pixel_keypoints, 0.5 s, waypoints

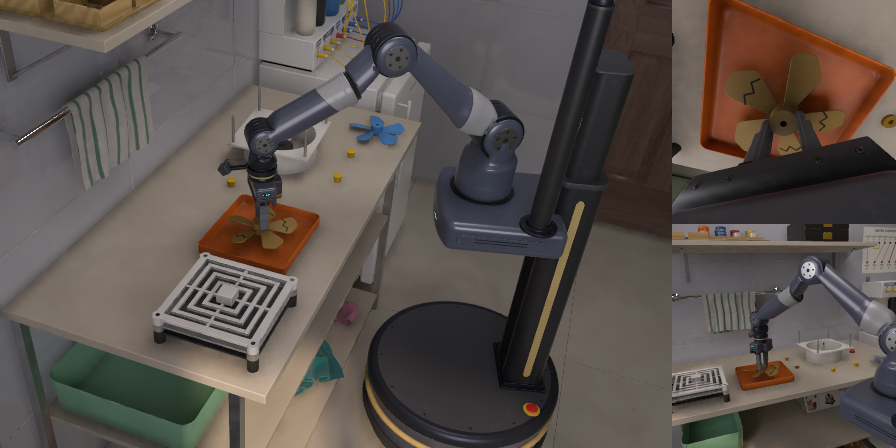R -177 -11 1757, -6 81 58, -28 -57 77, 34. Base. Camera 1087, 7 -81 -58

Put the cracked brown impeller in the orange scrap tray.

R425441509427508516424500501 B500500500
